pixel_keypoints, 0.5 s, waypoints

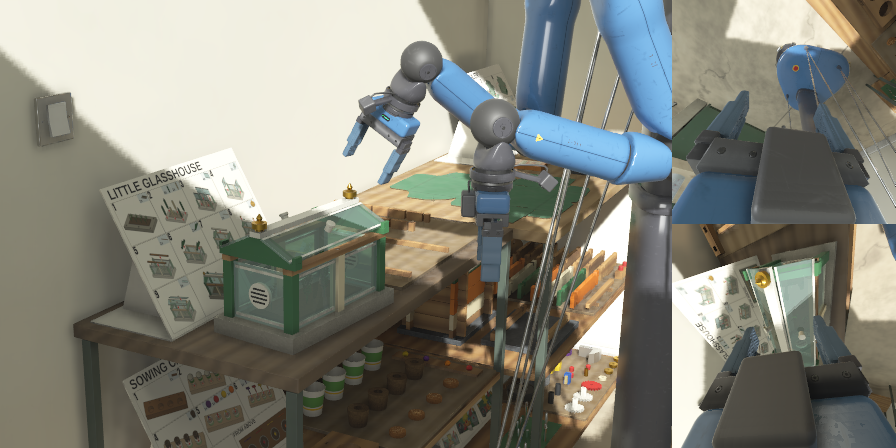R 59 -113 1976, -41 78 47, 72 60 -36, 80. L 240 61 1664, -1 96 28, 7 -28 96, 94. Base. Camera 734, 1 -96 -28

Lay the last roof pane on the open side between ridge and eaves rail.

done
